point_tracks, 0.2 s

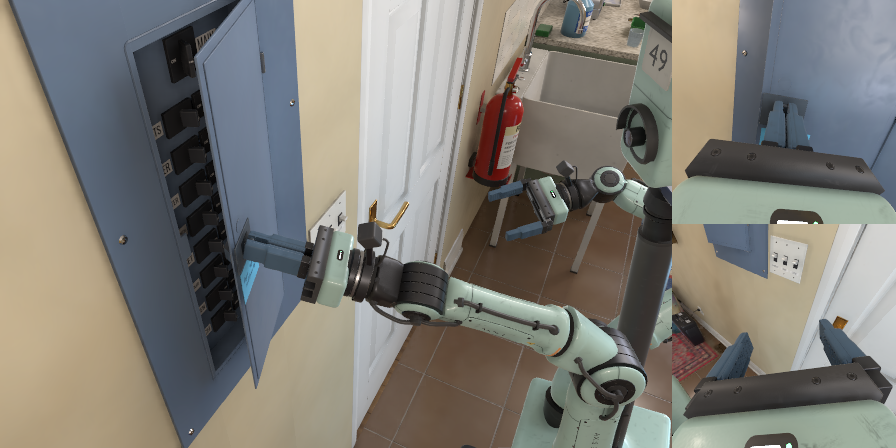R 361 -20 1172, -95 29 8, -21 -83 52, 94. L -104 29 697, -96 -26 -6, 13 -65 75, 6. Camera 1944, -1 -76 -65
0: (556.4, 197.7, 1.162)
1: (511.6, 235.9, 1.142)
2: (492.3, 192.8, 1.202)
10: (343.9, 269.7, 0.704)
11: (256.9, 238.8, 0.707)
12: (251.9, 252.7, 0.687)

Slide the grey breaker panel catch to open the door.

0: (556.3, 197.7, 1.162)
1: (511.6, 235.9, 1.142)
2: (492.3, 192.8, 1.202)
10: (344.0, 269.4, 0.704)
11: (256.3, 240.4, 0.705)
12: (252.5, 250.9, 0.690)
